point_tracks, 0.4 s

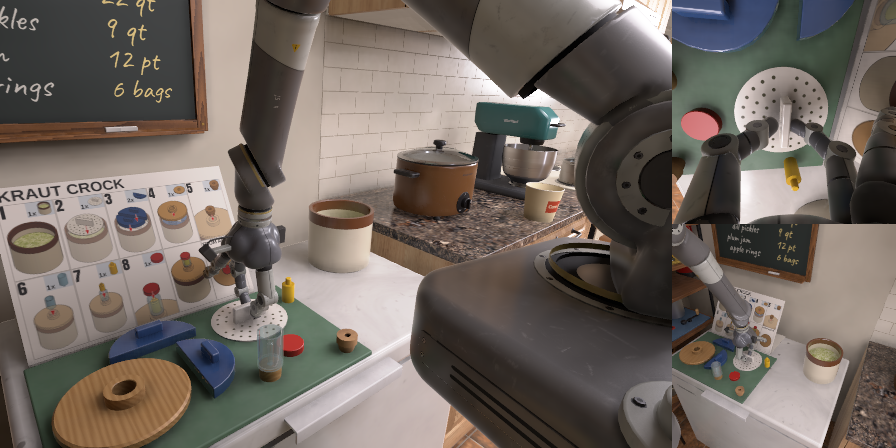R -166 153 799, -13 90 41, -65 -39 65, 14, tips 0 -20 176, 30 122 160, 0 17 179, -30 125 157. Camera 472, 5 -94 -34
0: (252.4, 247.5, 0.749)
1: (254.3, 306.1, 0.788)
2: (245.4, 297.1, 0.810)
3: (0.000, -0.020, 0.176)
4: (0.030, 0.122, 0.160)
5: (0.000, 0.017, 0.179)
6: (-0.030, 0.125, 0.157)

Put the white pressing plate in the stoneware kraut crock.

0: (252.4, 247.6, 0.749)
1: (253.4, 305.2, 0.790)
2: (246.4, 298.2, 0.807)
3: (0.000, -0.012, 0.176)
4: (0.030, 0.124, 0.157)
5: (0.000, 0.017, 0.178)
